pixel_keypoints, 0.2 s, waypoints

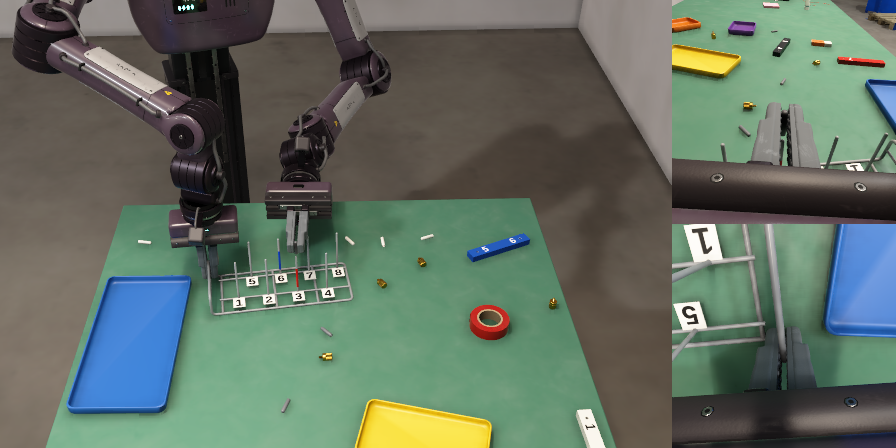R -218 80 1410, 0 79 62, -99 8 -11, 4. L -65 32 1325, -3 75 -66, -100 0 4, 5. Base. Camera 944, -1 -79 -61

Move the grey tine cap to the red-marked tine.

R366487501379567501368569501 L464448501454529501465529501 B500500500
